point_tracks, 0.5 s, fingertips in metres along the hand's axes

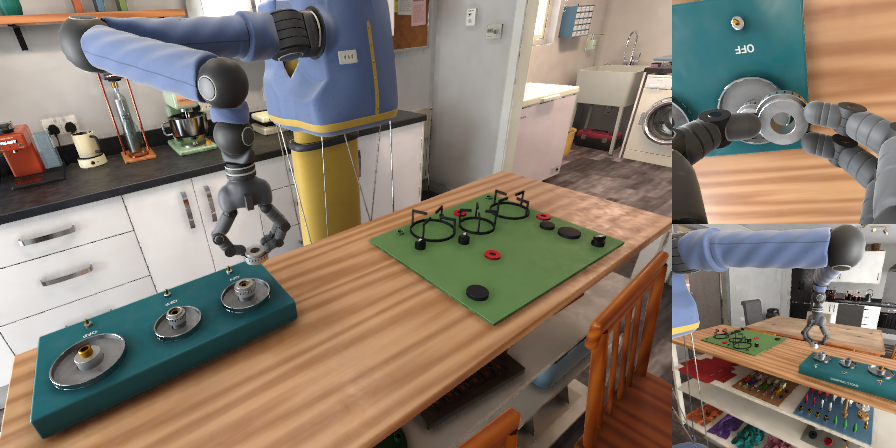R -183 59 842, 5 88 47, 92 -23 32, 36, tips 0 -32 159, 15 26 160, -15 27 160. Base. Camera 584, -7 -88 -47
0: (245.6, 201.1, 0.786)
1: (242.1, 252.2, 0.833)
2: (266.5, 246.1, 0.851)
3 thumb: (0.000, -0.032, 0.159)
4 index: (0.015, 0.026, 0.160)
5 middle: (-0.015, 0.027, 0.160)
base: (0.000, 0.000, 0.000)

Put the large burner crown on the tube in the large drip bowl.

0: (187.1, 220.0, 0.724)
1: (189.8, 273.3, 0.772)
2: (210.3, 268.2, 0.786)
3 thumb: (0.000, -0.025, 0.156)
4 index: (0.015, 0.020, 0.158)
5 middle: (-0.015, 0.022, 0.158)
